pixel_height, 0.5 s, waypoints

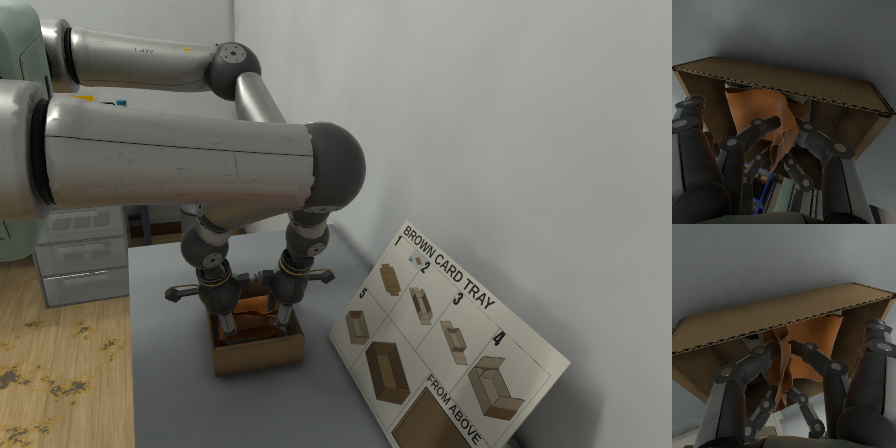R -167 615 753, 9 94 34, -29 -31 91, 6, tips 0 -14 145, 23 91 138, 0 10 146, -23 92 138. L -83 605 768, -27 94 23, 29 30 -91, 6, tips 0 13 145, 23 -89 139, 0 -11 146, -23 -91 138. Base. Camera 670, 3 45 89, 100 -8 0

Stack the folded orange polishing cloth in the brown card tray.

R230320055495500499527t500487500i500511491m500514501r500507494 L272314065495500499527t500514500i500486490m500485499r500488491 B500500500
